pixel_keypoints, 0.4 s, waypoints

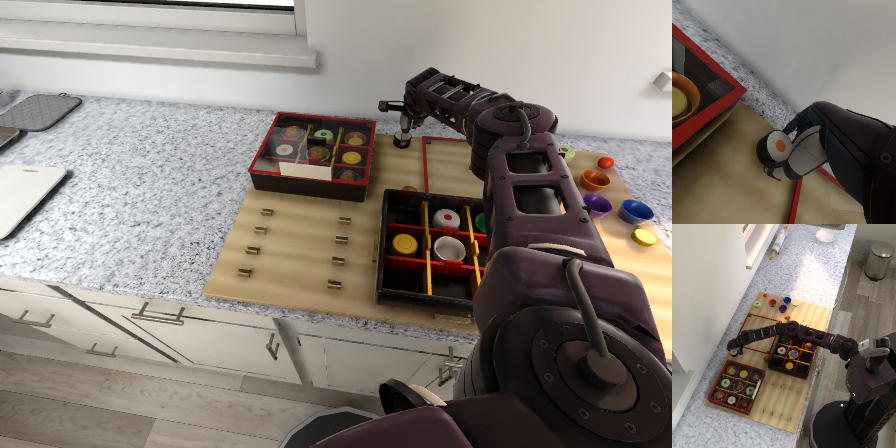R 178 -232 785, 0 62 79, 15 -78 61, 28, tips 13 12 104, 12 67 105, 6 37 62, -8 34 56, -18 33 50. Base. Camera 1421, 0 -62 -79

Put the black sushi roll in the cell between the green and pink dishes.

R575302500566372506566362494t500502500i501496500m500500497r500500498l500500499 B500500500
